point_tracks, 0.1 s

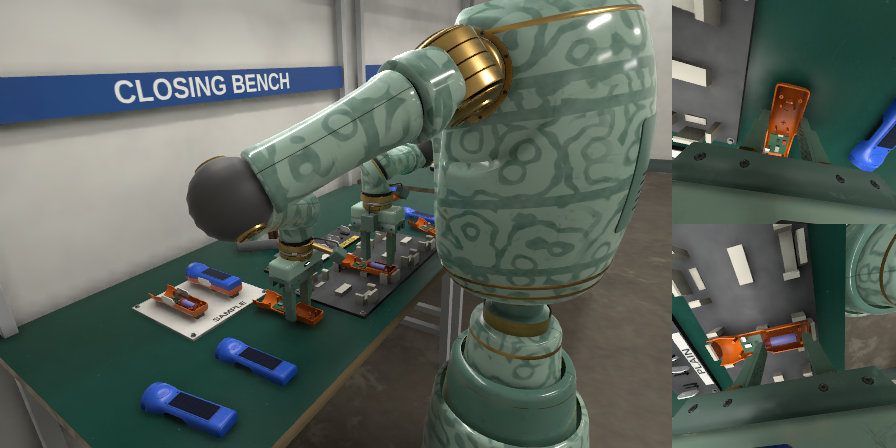R 97 75 917, 6 94 34, 82 15 -56, 50. L -75 169 803, 0 93 37, -52 31 -79, 38. Base. Camera 452, -5 -94 -35
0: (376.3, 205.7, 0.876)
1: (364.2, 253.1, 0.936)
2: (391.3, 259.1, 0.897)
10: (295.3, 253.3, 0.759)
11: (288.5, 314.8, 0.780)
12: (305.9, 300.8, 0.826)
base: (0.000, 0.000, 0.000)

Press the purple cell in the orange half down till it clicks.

0: (384.2, 208.0, 0.866)
1: (371.5, 255.7, 0.926)
2: (399.2, 261.9, 0.887)
10: (295.5, 253.7, 0.758)
11: (290.2, 314.0, 0.783)
12: (304.6, 302.3, 0.822)
base: (0.000, 0.000, -0.001)
